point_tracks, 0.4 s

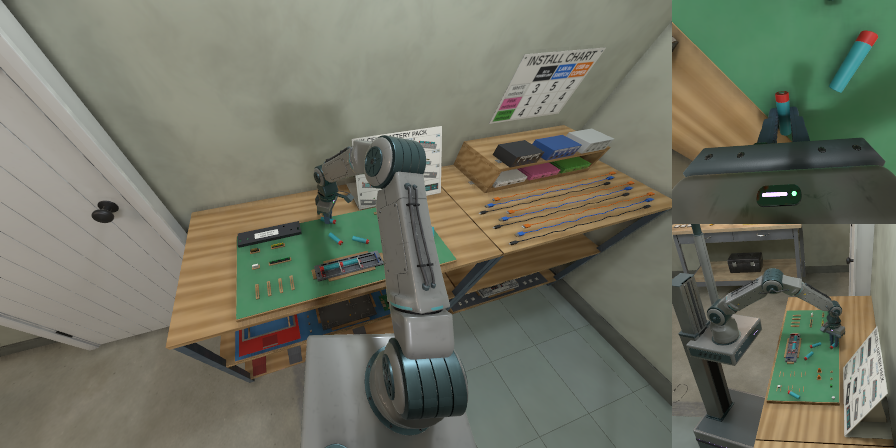R -32 -21 927, 0 66 75, -30 71 -63, 17. Base. Camera 721, 0 -66 -75
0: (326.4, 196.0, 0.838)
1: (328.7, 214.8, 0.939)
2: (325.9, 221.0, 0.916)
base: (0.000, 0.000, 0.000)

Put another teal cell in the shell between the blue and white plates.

0: (326.5, 193.8, 0.827)
1: (328.3, 214.4, 0.923)
2: (326.5, 217.8, 0.911)
